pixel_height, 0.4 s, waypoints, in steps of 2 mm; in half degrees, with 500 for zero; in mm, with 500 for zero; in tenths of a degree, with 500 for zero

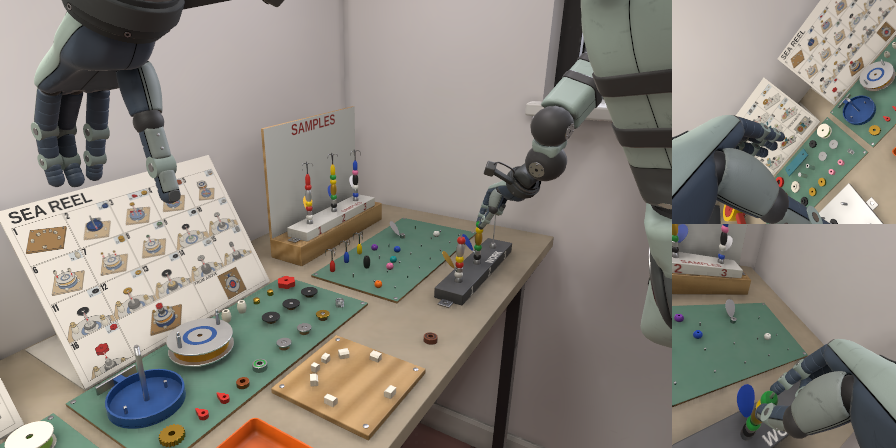R 297 393 1011, -42 91 4, 9 -1 100, 6, tips 13 24 105, 13 50 106, 5 37 57, -8 35 50. L -152 96 348, 1 100 -1, 81 -1 -59, 81, tips 13 10 103, 18 -89 104, 3 -89 105, -11 -90 102. Base. Camera 1294, -1 36 93, 100 3 0

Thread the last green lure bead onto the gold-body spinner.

R471211459500500500506t500495500i499506500m500500501r500500501 L124177599 B500500500
